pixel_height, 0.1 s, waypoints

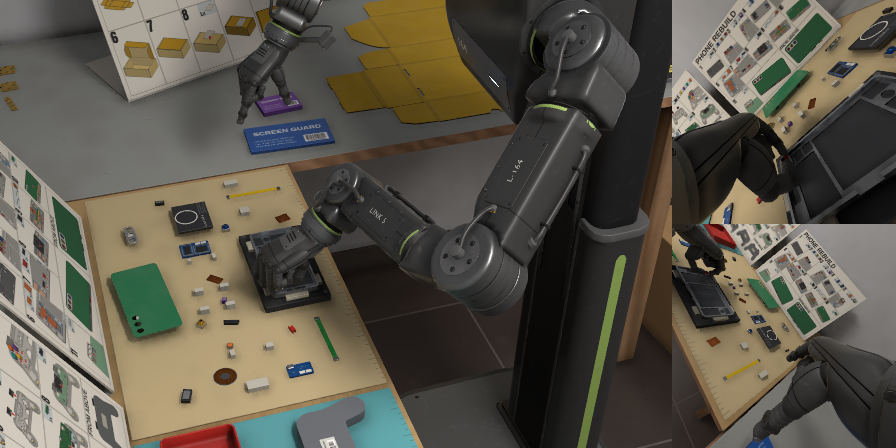R -125 951 1553, 0 100 0, -77 0 -64, 61, tips 13 -11 103, 13 89 104, 5 37 62, -9 34 56, -18 32 50. L -92 1061 1212, -13 99 -8, 94 14 30, 2, tips 15 -27 90, 16 -48 91, 5 -37 58, -8 -34 51, -18 -33 47. Base. Camera 1084, 0 61 79, 100 0 0

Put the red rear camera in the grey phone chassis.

R263109133500500500499t500500500i500500500m500500501r500500501l500500500 L275289020500501499499t499499499i501502499m500500501r500500500l500499499 B500500500
